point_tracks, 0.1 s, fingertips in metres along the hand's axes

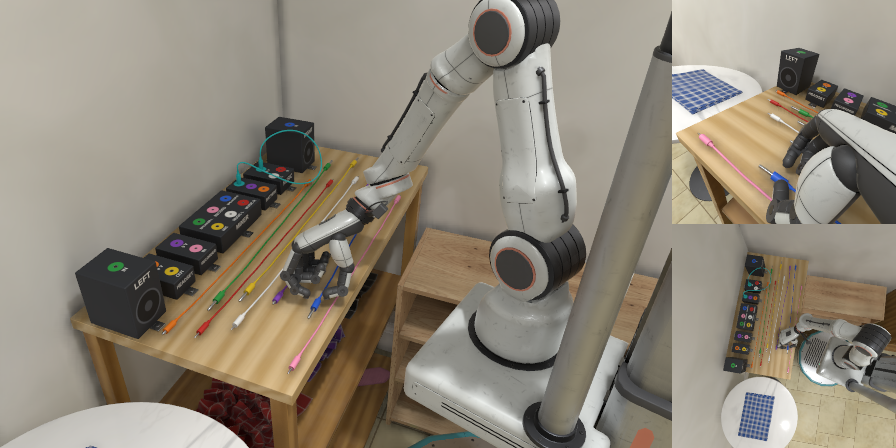R -41 156 1146, -5 99 15, -100 -6 5, 10, tips 25 44 155, 25 89 157, 9 61 105, -14 57 94, -30 55 85. Base. Camera 1620, 1 -84 -55
0: (318.0, 241.3, 1.129)
1: (322.6, 298.5, 1.145)
2: (308.4, 297.6, 1.147)
3 thumb: (0.025, 0.044, 0.155)
4 index: (0.025, 0.089, 0.157)
5 middle: (0.009, 0.061, 0.105)
6 ring: (-0.014, 0.057, 0.094)
7 little: (-0.030, 0.055, 0.085)
base: (0.000, 0.000, 0.000)

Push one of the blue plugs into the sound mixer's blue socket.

0: (317.8, 245.8, 1.134)
1: (322.2, 302.7, 1.151)
2: (307.9, 301.7, 1.152)
5 middle: (0.009, 0.062, 0.105)
6 ring: (-0.014, 0.057, 0.093)
